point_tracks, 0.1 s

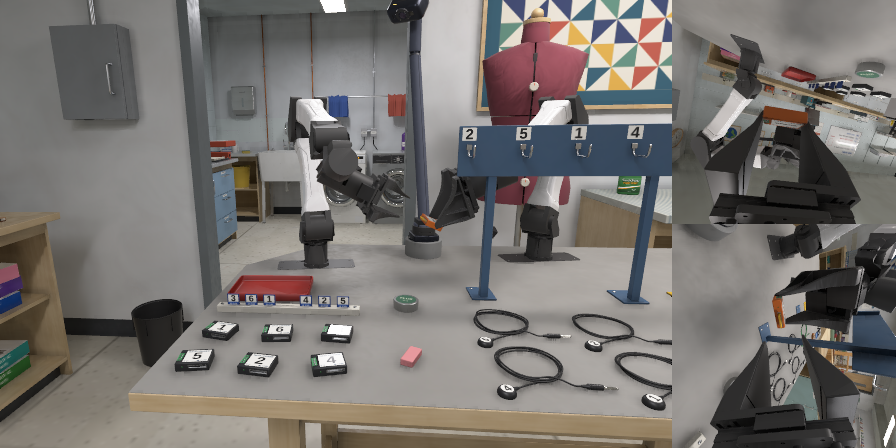R 143 -42 923, 89 43 15, 45 -87 -20, 45. L 231 -7 952, -92 38 6, 6 31 -95, 49. Camera 1152, -1 -97 -23
0: (351.2, 180.4, 0.905)
1: (392.1, 217.0, 0.930)
2: (406.1, 191.2, 0.917)
10: (485.0, 199.8, 0.944)
11: (440.2, 224.8, 0.919)
12: (431.4, 215.8, 0.985)

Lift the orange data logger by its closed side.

0: (351.8, 181.0, 0.905)
1: (394.0, 214.8, 0.929)
2: (405.2, 194.3, 0.918)
10: (485.1, 199.9, 0.944)
11: (439.6, 224.3, 0.924)
12: (432.1, 216.5, 0.980)
